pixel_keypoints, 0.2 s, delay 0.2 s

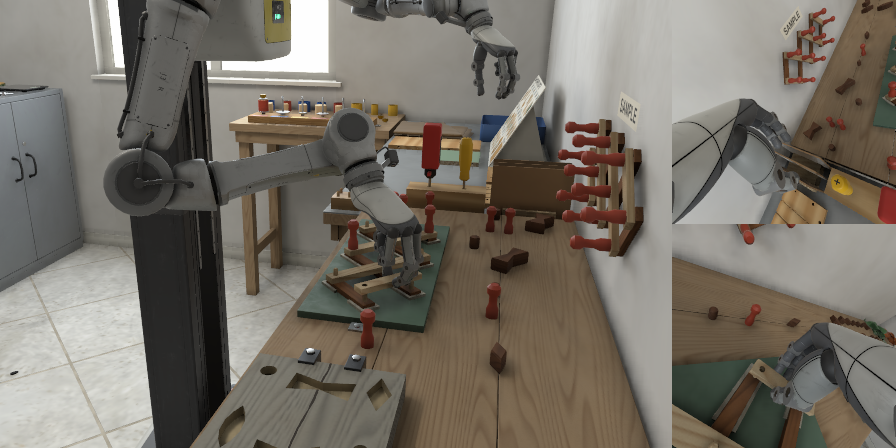R 95 80 962, 1 95 31, 55 26 -79, 18, tips 15 31 135, 25 65 135, 7 64 135, -11 47 60. L 359 -308 1406, 0 95 33, -60 -26 76, 46, tips 13 -20 134, 26 -82 135, 6 -81 135, -11 -43 71. Camera 1275, 0 -95 -33

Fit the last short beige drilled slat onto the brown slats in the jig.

R559473505554578498563584510t500513497i500493498m499494497r500500500 L657220500643298498663302502t500500500i500500500m500500500r500500499
